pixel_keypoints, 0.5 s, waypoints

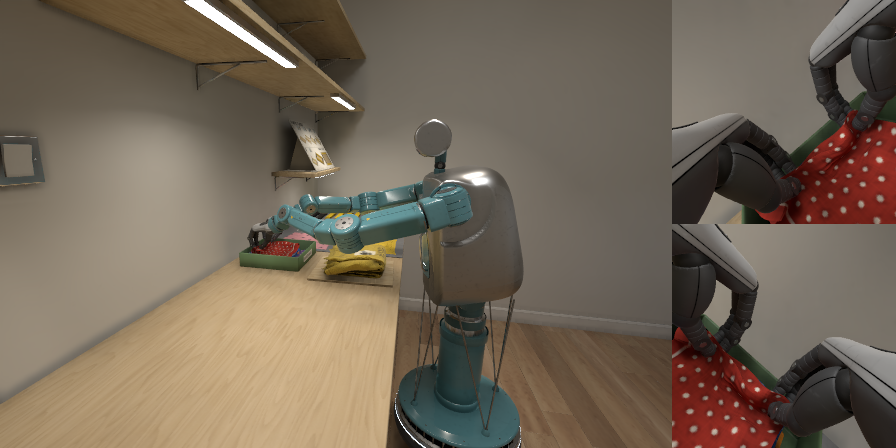R -279 68 1401, -33 94 8, -94 -33 -4, 1, tips 15 42 123, 21 57 125, 4 58 125. L -300 91 1304, -26 86 45, 88 40 -26, 2, tips 16 -41 123, 21 -58 124, 4 -58 124. Base. Camera 1220, 1 -98 -22

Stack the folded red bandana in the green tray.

R441484501434524501431522501t501501499i500497499m500497499 L427495501423535502421532499t500495498i499505498m500502499
